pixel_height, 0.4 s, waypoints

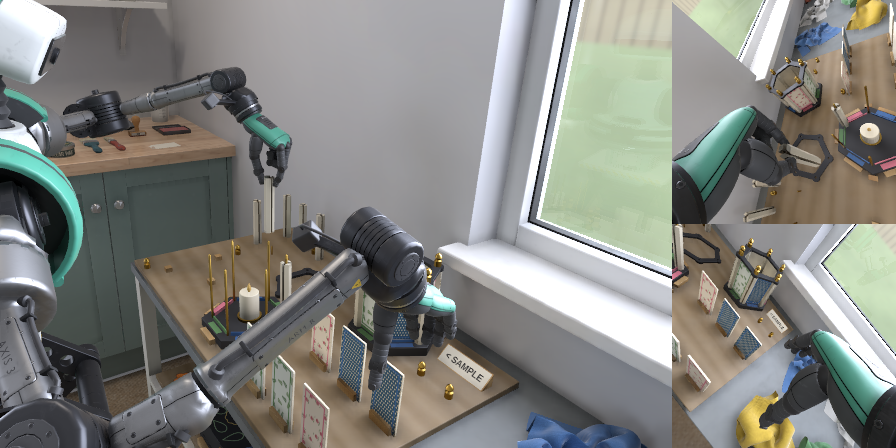R 95 400 550, -1 100 2, 56 -1 83, 96, tips 15 -12 123, 21 106 124, 4 106 125, -13 107 122, -28 104 102. L -126 348 1077, -1 100 1, -94 -2 34, 7, tips 15 -30 124, 16 -61 125, 7 -43 65, -10 -41 57, -20 -38 56. Base. Camera 637, 2 38 92, 100 -4 0

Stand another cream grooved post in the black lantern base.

R398354237t500500500i500500500m500500500r500500500l500500500 L268179312500511500493t502483495i503517494m500500500r500500499l500499500 B500500500
